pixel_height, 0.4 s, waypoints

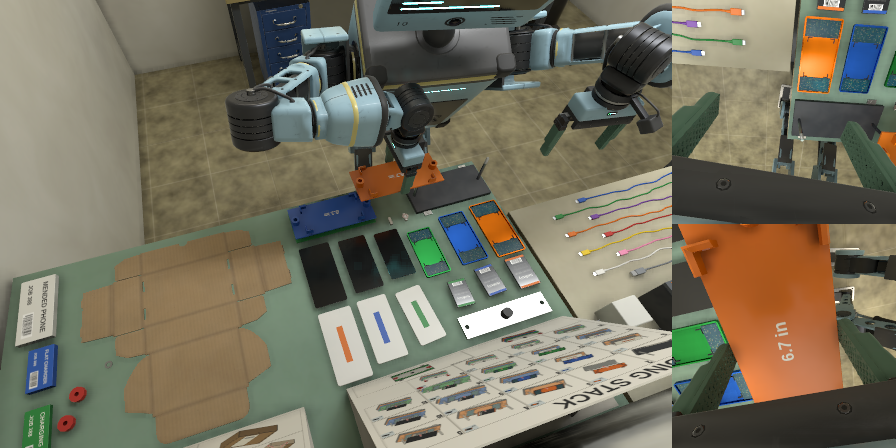R 148 740 601, -1 100 0, -30 0 95, 91. L 485 587 550, 0 100 0, -99 0 -15, 110. Base. Camera 867, 0 85 52, 100 0 0

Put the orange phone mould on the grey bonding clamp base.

R455159122500500499490 L574144280500500500500 B500500500
